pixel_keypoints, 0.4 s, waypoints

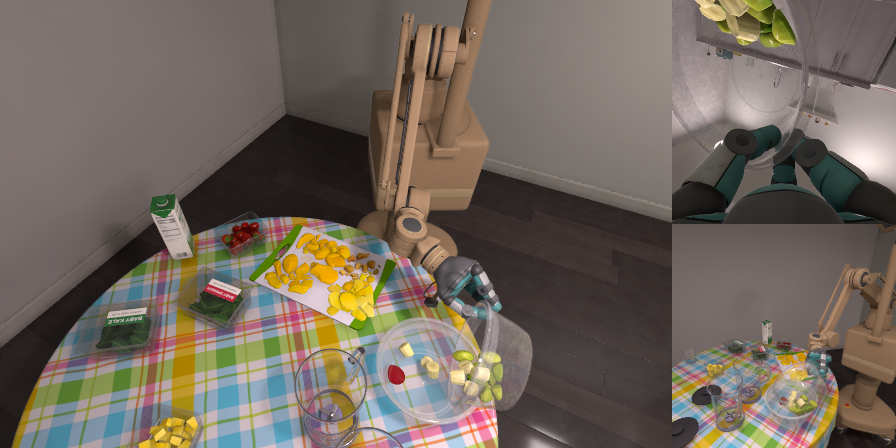R 300 161 733, 66 62 -42, 74 -62 25, 0, tips 0 -15 118, 7 4 118, -7 4 119. Camera 876, 0 -70 -71

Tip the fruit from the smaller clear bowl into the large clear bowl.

R591559527634616500640606498t500515488i479489479m519488480
